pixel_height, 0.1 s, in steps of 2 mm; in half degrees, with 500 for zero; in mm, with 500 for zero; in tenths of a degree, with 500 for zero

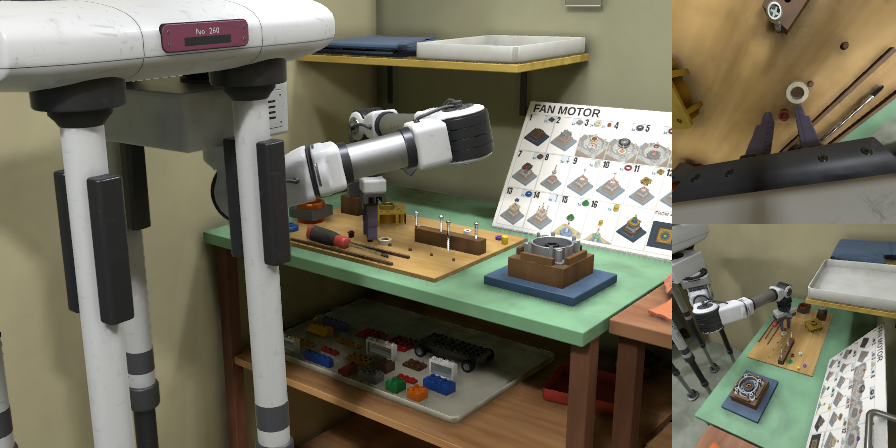R 60 497 1725, 0 100 0, 16 0 -99, 30. Base. Camera 1309, -1 27 96, 100 2 0

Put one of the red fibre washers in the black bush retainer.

R369230406500500500493 B500500500
